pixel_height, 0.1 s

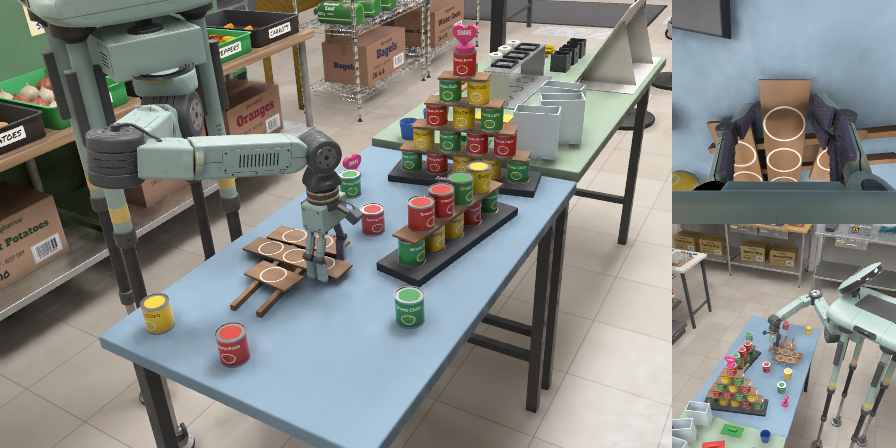R -72 740 1178, 0 100 0, -57 0 -82, 72. Base. Camera 769, -4 48 87, 100 8 0

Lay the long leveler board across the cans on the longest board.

R328261029500500500460 B500500500
